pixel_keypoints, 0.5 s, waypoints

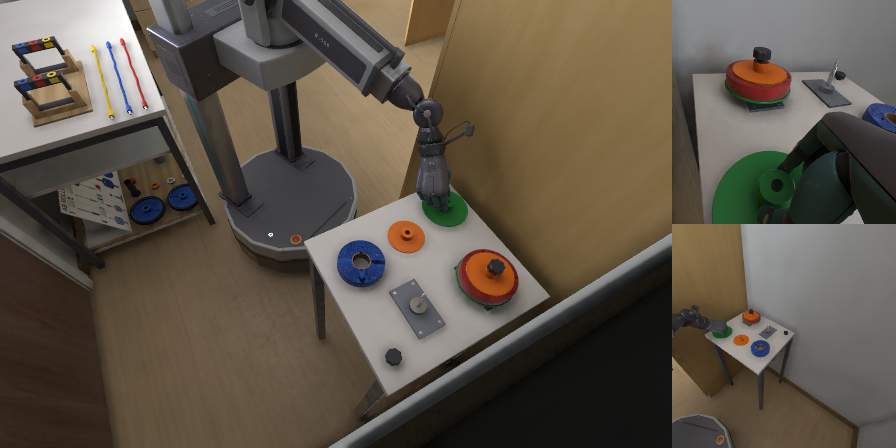R 283 -52 895, 40 59 70, -27 80 -53, 16, tips 15 18 122, 15 65 123, 6 33 80, -8 29 73, -16 31 63. Base. Camera 1528, 2 -54 -84

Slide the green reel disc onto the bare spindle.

R592422396604473399601483407t501519496i502483496m501499492r500499493l500499495 B500500500
